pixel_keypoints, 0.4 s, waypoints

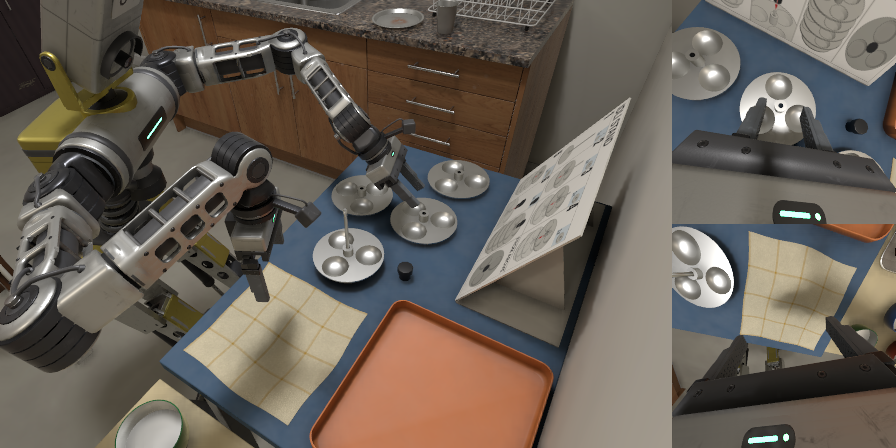R -107 66 720, 7 71 70, -10 70 -70, 110. L 173 -67 966, 68 65 36, -31 69 -66, 48. Base. Camera 1569, -7 -71 -70

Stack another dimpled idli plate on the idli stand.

R419479500 L545398503577470503583440503 B500500500
